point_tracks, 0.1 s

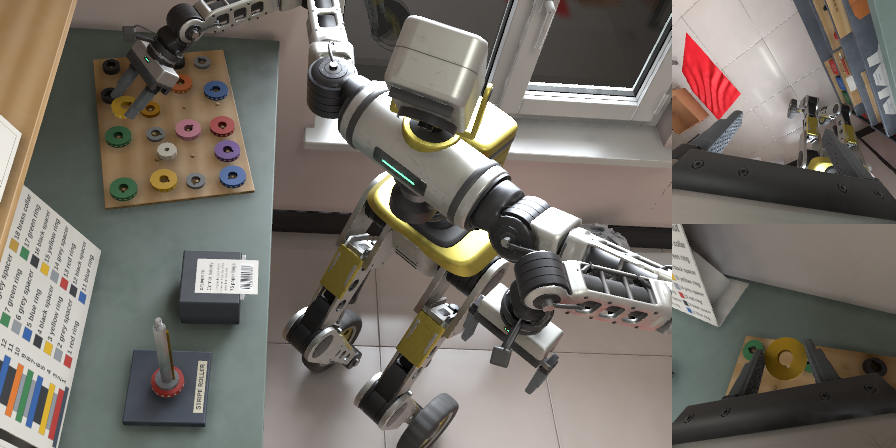R -430 -246 1631, -65 71 28, -56 -69 45, 54. L 245 200 1196, -9 61 78, -72 -59 38, 110. Base. Camera 1323, 9 -61 -78
0: (158.5, 56.9, 1.598)
1: (131.9, 113.6, 1.615)
2: (115.7, 90.7, 1.648)
10: (521.5, 315.1, 1.101)
11: (465.3, 329.3, 1.220)
12: (534.5, 386.3, 1.171)
base: (0.000, 0.000, 0.000)

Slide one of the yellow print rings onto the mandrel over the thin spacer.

0: (155.3, 68.4, 1.550)
1: (124.5, 123.8, 1.569)
2: (112.4, 102.7, 1.601)
10: (521.4, 315.1, 1.101)
11: (465.3, 329.3, 1.220)
12: (534.4, 386.3, 1.171)
